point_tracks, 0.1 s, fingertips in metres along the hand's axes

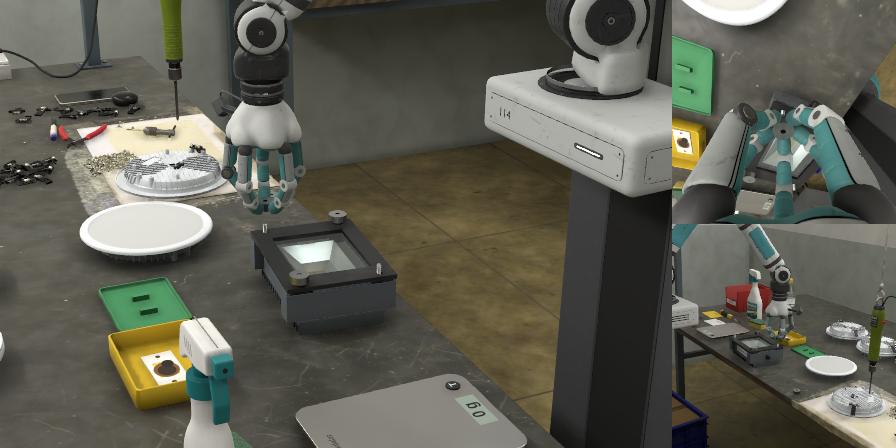R -101 -34 1598, 0 92 39, 98 8 -19, 21, tips 0 -19 146, 17 -6 146, 10 15 146, -11 16 146, -18 -6 146. Camera 716, 0 -92 -39
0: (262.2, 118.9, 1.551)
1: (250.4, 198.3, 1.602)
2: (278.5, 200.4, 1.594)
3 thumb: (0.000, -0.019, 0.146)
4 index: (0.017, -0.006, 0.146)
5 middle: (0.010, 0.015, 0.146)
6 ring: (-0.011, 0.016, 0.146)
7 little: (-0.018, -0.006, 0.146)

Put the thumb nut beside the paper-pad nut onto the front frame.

0: (261.5, 121.9, 1.553)
1: (254.6, 201.4, 1.603)
2: (272.6, 202.8, 1.598)
3 thumb: (0.000, -0.014, 0.143)
4 index: (0.011, -0.005, 0.143)
5 middle: (0.006, 0.009, 0.143)
6 ring: (-0.006, 0.009, 0.142)
7 little: (-0.010, -0.003, 0.142)
